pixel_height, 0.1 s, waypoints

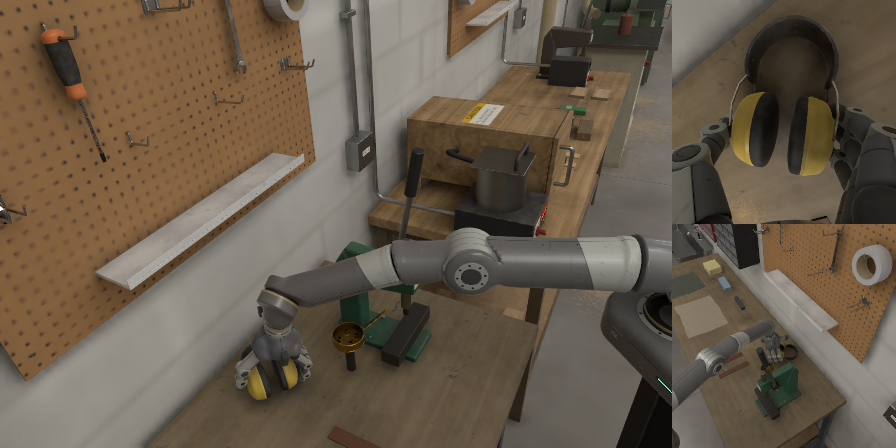R -243 960 820, -24 97 9, 89 18 43, 130, tips 0 -78 176, 30 66 178, 0 75 178, -30 66 178. Camera 1007, -5 55 84, 100 9 0

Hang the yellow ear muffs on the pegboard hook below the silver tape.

R271373047499501500482t500517502i500494501m500492501r500494501
